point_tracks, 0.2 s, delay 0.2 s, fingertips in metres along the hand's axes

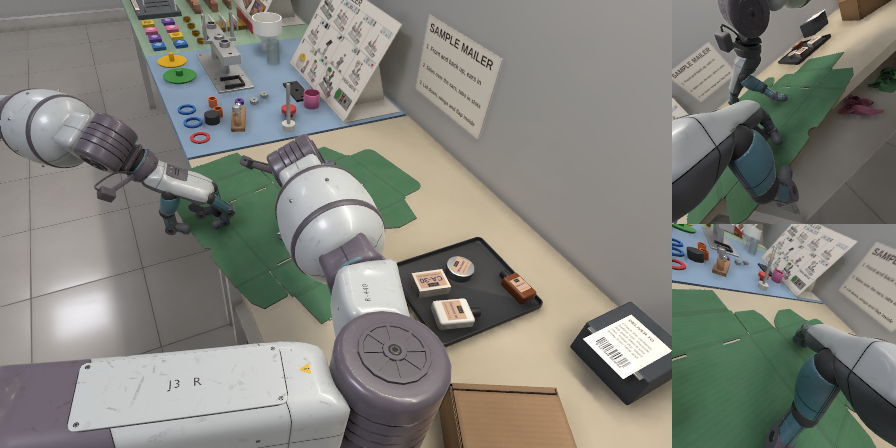R -73 -31 1051, -13 69 71, 37 -63 68, 119, tips 21 -45 130, 30 160 130, 6 160 131. L -279 11 984, 5 72 70, -98 16 -10, 26, tips 24 -25 133, 25 -90 135, 8 -54 93. Base. Camera 690, 6 -73 -68
0: (307.4, 167.8, 0.965)
1: (288.8, 229.1, 1.004)
2: (314.9, 190.9, 1.098)
3 thumb: (0.021, -0.045, 0.130)
4 index: (0.030, 0.160, 0.130)
5 middle: (0.006, 0.160, 0.131)
10: (186.3, 184.0, 0.901)
11: (190.7, 230.2, 0.982)
12: (212.9, 226.6, 0.986)
13 thumb: (0.024, -0.025, 0.133)
14 index: (0.025, -0.090, 0.135)
15 middle: (0.008, -0.054, 0.093)
base: (0.000, 0.000, 0.000)

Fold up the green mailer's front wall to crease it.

0: (307.4, 174.2, 0.973)
1: (289.2, 234.3, 1.015)
2: (315.2, 195.1, 1.107)
3 thumb: (0.022, -0.035, 0.137)
4 index: (0.030, 0.159, 0.131)
5 middle: (0.006, 0.156, 0.134)
10: (191.8, 167.8, 0.888)
11: (195.9, 216.0, 0.969)
12: (218.2, 212.4, 0.973)
13 thumb: (0.024, -0.026, 0.133)
14 index: (0.024, -0.090, 0.135)
